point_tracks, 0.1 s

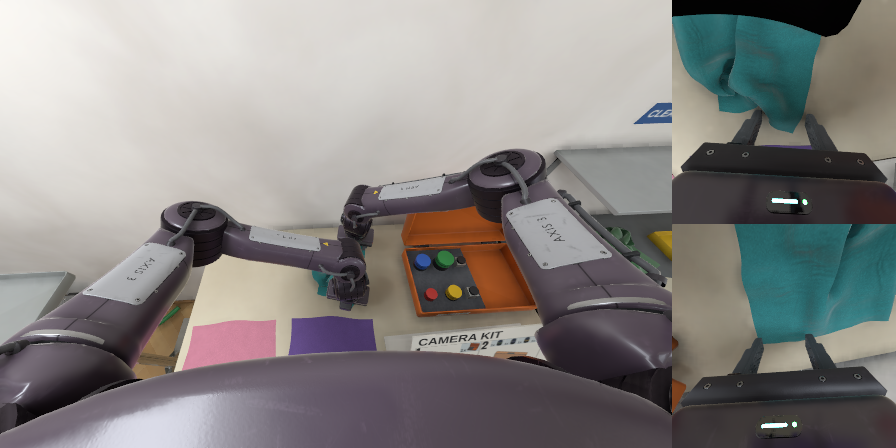R 64 77 804, 3 40 91, -99 -12 8, 60. L 35 232 704, 2 45 89, 98 16 -11, 62. Base. Head -3 54. Camera 734, 0 -58 -82
0: (354.7, 232.3, 0.694)
1: (364.2, 246.0, 0.801)
2: (341.8, 243.2, 0.807)
10: (347.2, 290.1, 0.597)
11: (359.2, 299.7, 0.700)
12: (333.3, 294.5, 0.709)
base: (0.000, 0.000, 0.000)
head: (-0.050, 0.949)

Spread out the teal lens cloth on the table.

0: (354.3, 234.1, 0.706)
1: (363.7, 247.4, 0.813)
2: (341.6, 244.7, 0.819)
10: (347.1, 291.1, 0.603)
11: (359.2, 300.5, 0.706)
12: (333.5, 295.2, 0.715)
head: (-0.048, 0.949)
